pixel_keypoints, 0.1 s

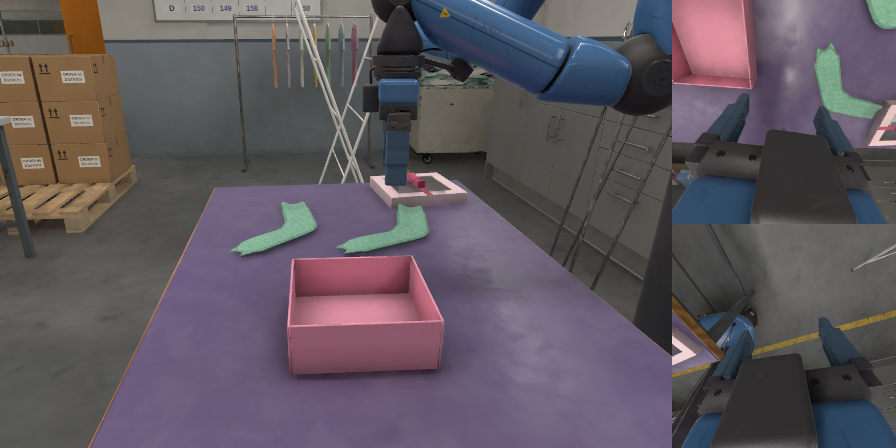R 178 -333 1423, 1 93 36, 6 -36 93, 94. L 83 -82 684, 1 93 36, 5 -36 93, 94. Base. Camera 340, -1 -93 -36

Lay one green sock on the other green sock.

R560269500 L560283500 B508503491
